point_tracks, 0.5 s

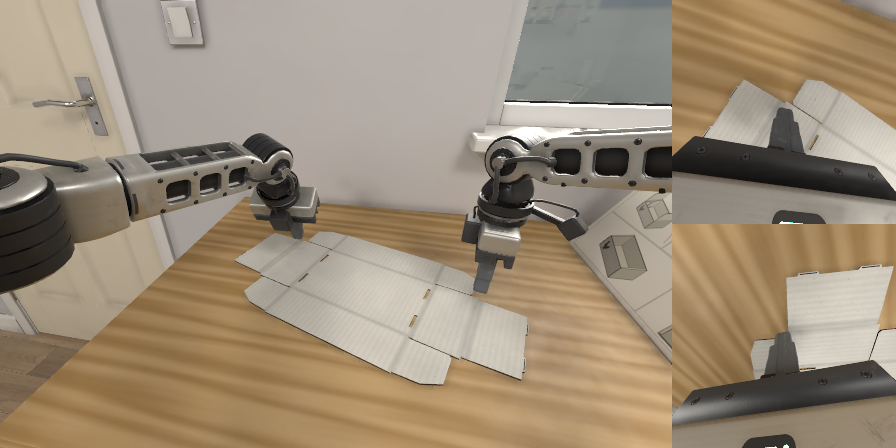R 235 96 512, 0 87 49, -39 45 -80, 0. L -78 16 640, 11 53 84, 98 6 -17, 0. Base. Camera 1143, 0 -88 -48
0: (499.4, 217.0, 0.453)
1: (480.7, 279.1, 0.520)
2: (480.4, 286.5, 0.504)
10: (281.1, 195.0, 0.540)
11: (301.1, 231.3, 0.639)
12: (291.6, 230.6, 0.642)
base: (0.000, 0.000, 0.000)

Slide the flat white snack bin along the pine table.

0: (501.6, 226.1, 0.471)
1: (484.1, 285.3, 0.537)
2: (482.3, 292.2, 0.522)
10: (290.0, 203.6, 0.583)
11: (308.6, 232.6, 0.686)
12: (299.7, 231.9, 0.690)
